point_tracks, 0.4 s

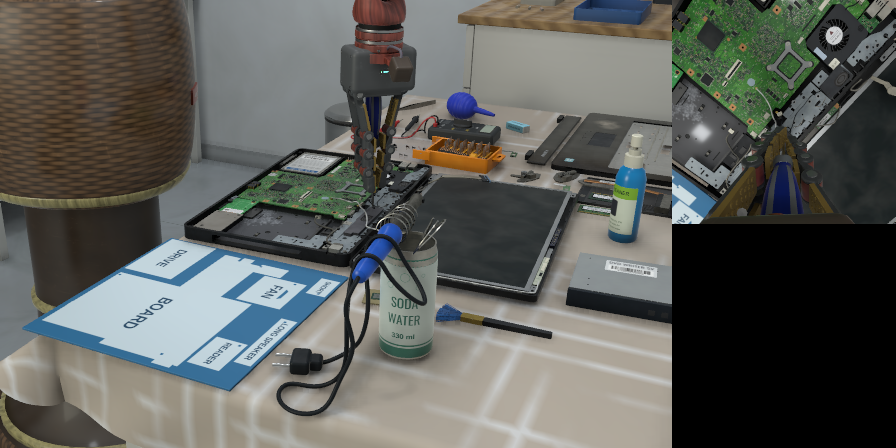R 53 -69 1163, -2 92 39, 94 -12 33, 11. Base. Camera 457, 1 -92 -39
0: (376.2, 88.9, 1.116)
1: (362.9, 174.5, 1.158)
2: (383.1, 172.4, 1.168)
base: (0.000, 0.000, 0.000)

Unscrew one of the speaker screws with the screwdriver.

0: (376.2, 89.4, 1.117)
1: (366.2, 174.7, 1.160)
2: (380.4, 173.1, 1.166)
